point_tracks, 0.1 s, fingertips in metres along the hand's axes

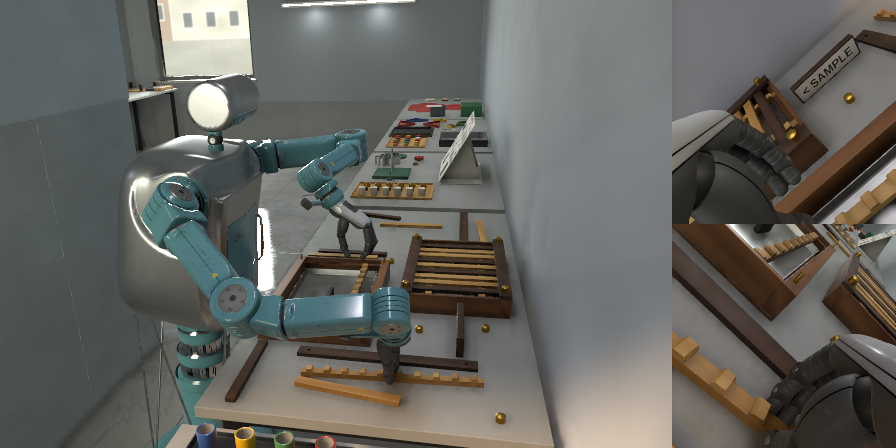R 110 303 1168, 4 95 32, 20 -32 93, 11, tips 15 33 124, 24 58 125, 7 59 125. L 50 74 1462, 2 95 30, -98 -4 22, 26, tips 15 -27 125, 24 -67 125, 7 -68 126. Base. Camera 686, -4 -94 -33
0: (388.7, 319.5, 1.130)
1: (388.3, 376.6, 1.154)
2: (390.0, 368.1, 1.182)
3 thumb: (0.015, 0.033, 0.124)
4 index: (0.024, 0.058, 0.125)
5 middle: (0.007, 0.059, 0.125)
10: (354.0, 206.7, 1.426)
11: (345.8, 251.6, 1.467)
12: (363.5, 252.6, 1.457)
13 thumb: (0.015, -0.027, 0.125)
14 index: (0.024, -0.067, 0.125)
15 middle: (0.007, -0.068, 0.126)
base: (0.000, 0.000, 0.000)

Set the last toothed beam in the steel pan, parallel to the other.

0: (388.7, 317.7, 1.128)
1: (388.6, 373.3, 1.158)
2: (389.7, 367.8, 1.176)
3 thumb: (0.016, 0.051, 0.118)
4 index: (0.022, 0.049, 0.123)
5 middle: (0.006, 0.052, 0.122)
10: (354.1, 206.7, 1.426)
11: (345.9, 251.7, 1.467)
12: (363.6, 252.7, 1.457)
